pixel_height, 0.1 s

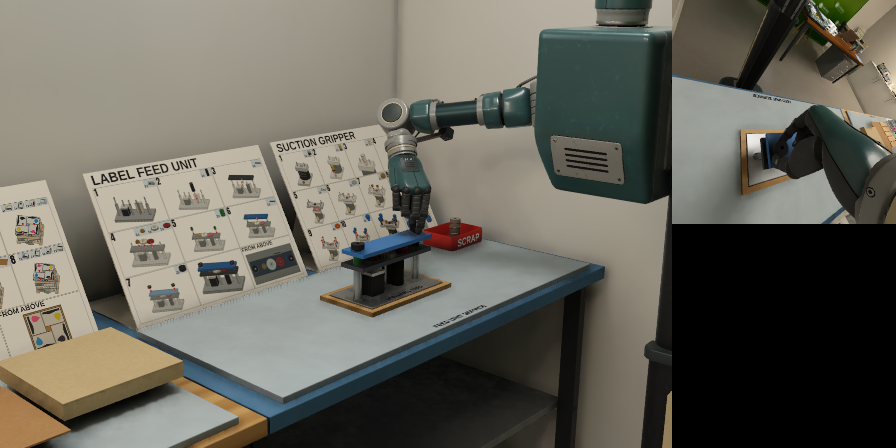R 157 463 1717, -1 100 0, 21 1 -98, 10, tips 15 29 124, 16 63 125, 7 44 72, -10 41 64, -21 39 58. Base. Camera 597, 0 26 97, 100 0 0

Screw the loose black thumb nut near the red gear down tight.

R415224134500552500490t502516496i502485495m500500497r500500497l501501497 B500500500
